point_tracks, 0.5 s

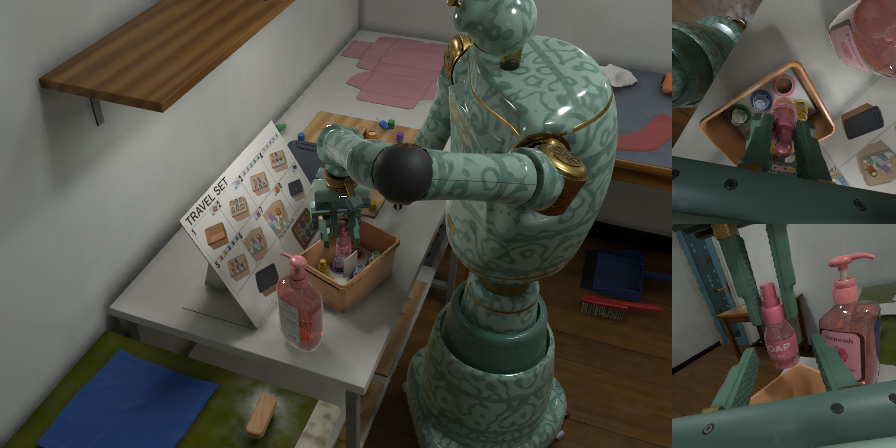R 12 34 1472, 13 62 -78, -99 10 -9, 55. L 15 14 1430, 3 78 62, -100 6 -3, 22. Base. Camera 1898, -2 -78 -63
0: (333.3, 205.7, 1.566)
1: (357.8, 237.2, 1.476)
2: (323.1, 240.6, 1.469)
10: (340.9, 182.8, 1.356)
11: (332.1, 230.4, 1.430)
12: (352.3, 229.2, 1.431)
base: (0.000, 0.000, 0.000)

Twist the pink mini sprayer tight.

0: (334.9, 213.2, 1.544)
1: (359.8, 245.7, 1.454)
2: (324.6, 249.2, 1.448)
10: (340.7, 183.1, 1.356)
11: (338.3, 234.3, 1.420)
12: (345.8, 225.5, 1.442)
